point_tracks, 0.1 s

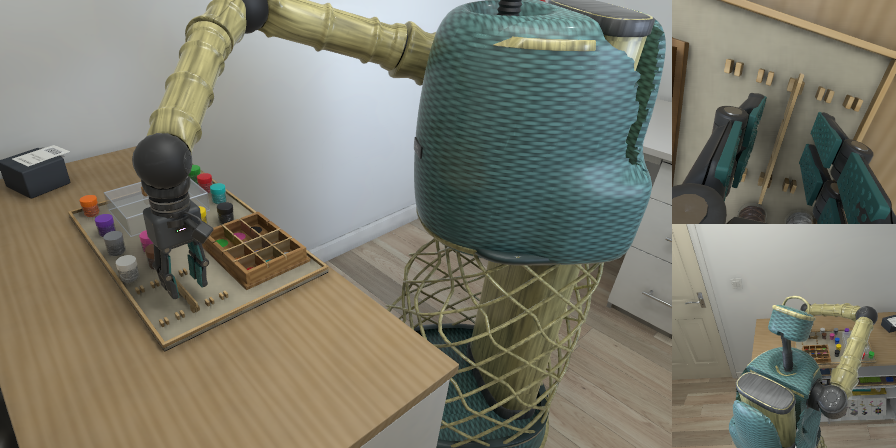R -276 98 901, -2 85 52, -77 32 -55, 42. Base. Camera 623, 2 -85 -53
0: (172.5, 220.4, 0.838)
1: (198.4, 270.7, 0.918)
2: (166.1, 283.7, 0.884)
base: (0.000, 0.000, 0.000)

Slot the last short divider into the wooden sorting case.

0: (173.0, 223.5, 0.841)
1: (192.4, 276.0, 0.914)
2: (173.2, 283.7, 0.894)
